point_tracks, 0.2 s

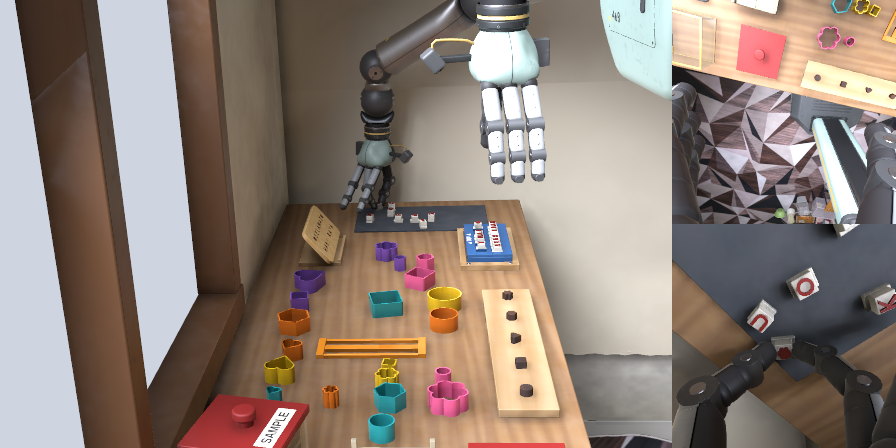R 96 -54 2237, 2 95 30, -62 25 -74, 11, tips 0 -15 145, 23 98 133, 0 13 147, -23 99 133. L 198 -86 1165, 5 94 33, -8 -33 94, 126, tips 0 76 145, 23 -74 147, 0 -74 147, -23 -74 147. Base. Camera 726, -5 -94 -33
0: (376.6, 148.2, 2.201)
1: (380.8, 197.9, 2.249)
2: (372.9, 201.0, 2.226)
3: (0.000, -0.015, 0.145)
4: (0.023, 0.098, 0.133)
5: (0.000, 0.013, 0.147)
6: (-0.023, 0.099, 0.133)
10: (501.8, 49.9, 1.125)
11: (487.5, 135.6, 1.234)
12: (516.8, 167.5, 1.096)
13: (0.000, 0.076, 0.145)
14: (0.023, -0.074, 0.147)
15: (0.000, -0.074, 0.147)
16: (-0.023, -0.074, 0.147)
base: (0.000, 0.000, 0.000)

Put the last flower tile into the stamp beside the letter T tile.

0: (376.6, 144.5, 2.199)
1: (379.4, 194.8, 2.242)
2: (374.2, 196.8, 2.227)
3: (0.000, -0.011, 0.144)
4: (0.023, 0.094, 0.136)
5: (0.000, 0.007, 0.144)
6: (-0.023, 0.095, 0.135)
10: (502.0, 49.8, 1.125)
11: (487.7, 135.5, 1.234)
12: (517.1, 167.5, 1.096)
